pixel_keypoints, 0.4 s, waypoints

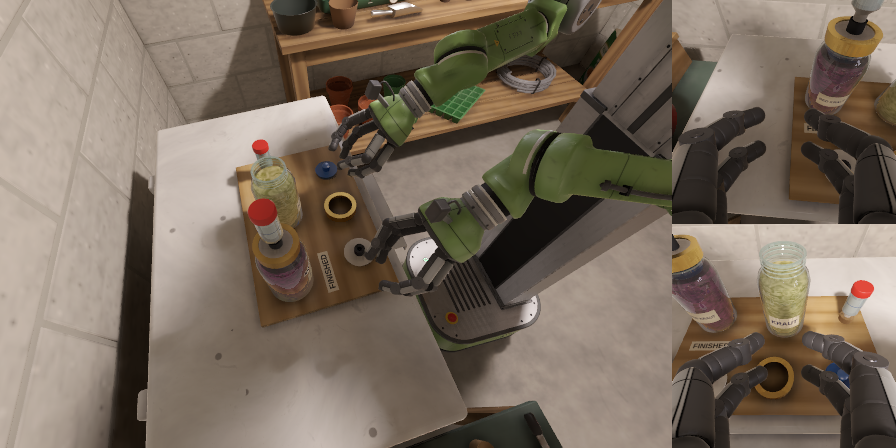R 17 -130 594, -74 54 40, -30 -80 51, 34, tips 18 -25 147, 18 25 147, -18 25 147, -18 -25 147. L 77 70 465, -73 57 38, -34 -79 51, 36, tips 18 26 147, 18 -26 147, -18 -26 147, -18 26 147. Base. Camera 586, -3 -53 -85

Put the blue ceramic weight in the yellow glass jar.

R557338502512416499502385504i500501500m500501500r500499500 L615499502540541504556590499i500500500m500500500r500500500 B502412513
